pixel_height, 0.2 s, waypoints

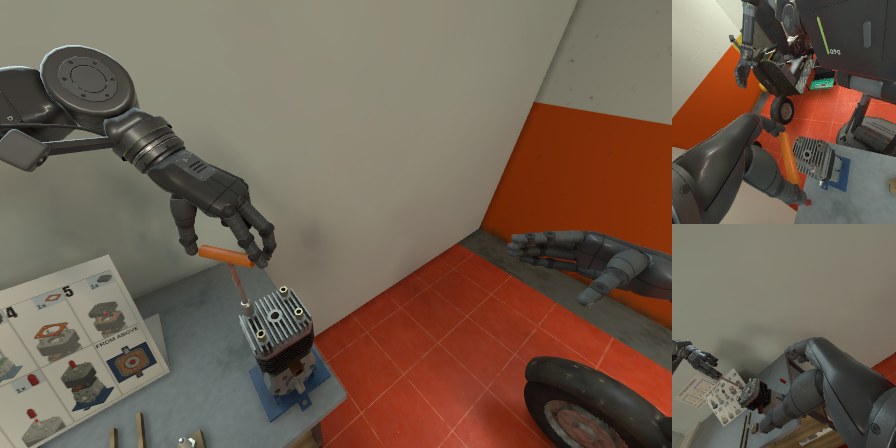R 304 268 252, -97 17 -14, -14 6 99, 96, tips 15 -12 123, 21 106 124, 4 106 125, -13 107 122, -28 104 102. L -155 249 262, 0 100 -4, -99 1 16, 95, tips 15 8 124, 23 -102 125, 6 -102 125, -10 -40 66, -21 -40 59. Base. Camera 638, 0 61 79, 100 0 0

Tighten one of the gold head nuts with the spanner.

R548265370500500500500t500500500m500500500r500500500 L228260390500500500501t500501500i501496498m500501500r500500500l500500501 B500500500
